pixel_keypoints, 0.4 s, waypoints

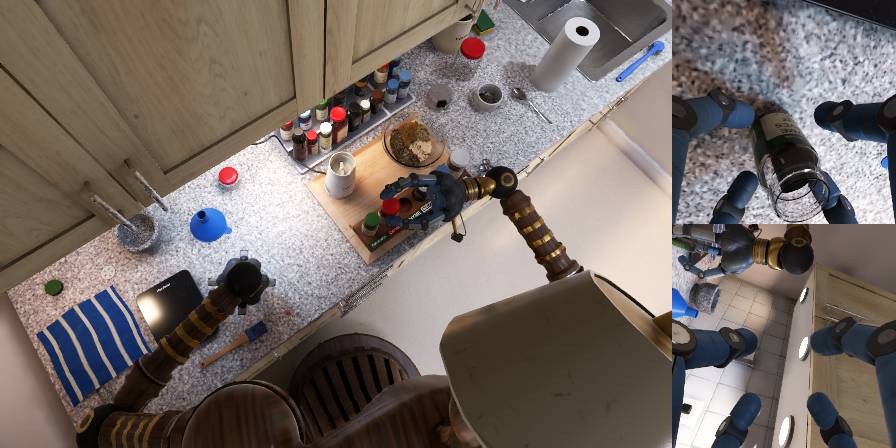R 136 -40 1084, -97 22 -11, -7 -68 -73, 67, tips 0 -43 179, 43 0 179, 0 43 179, -43 0 179. L -269 169 1286, -21 15 97, -98 -4 -21, 74, tips 0 47 178, 47 0 179, 0 -47 179, -47 0 178. Base. Camera 1333, 3 -34 -94

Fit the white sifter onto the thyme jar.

R601458500554493502555452498t500500500i500500500m500500500r500500500 L405581462388583466420583465t500500500i501500500m500500500r500500500 B500500500
